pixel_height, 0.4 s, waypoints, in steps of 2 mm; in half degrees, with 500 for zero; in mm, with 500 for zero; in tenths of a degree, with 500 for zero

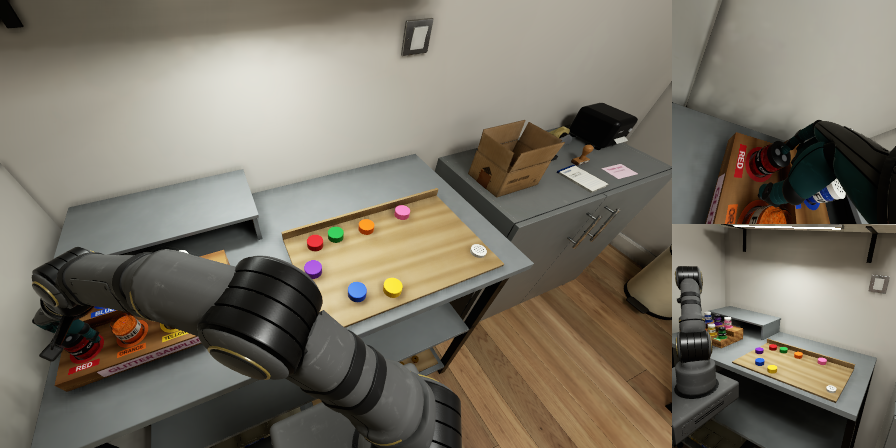R -455 526 244, 0 100 0, -98 -1 18, 31, tips 13 10 104, 13 69 105, 6 36 62. Base. Camera 1485, 0 71 70, 100 0 0

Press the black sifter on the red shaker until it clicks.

R087340467500500499501t500500500i500500500m500500500 B500500500
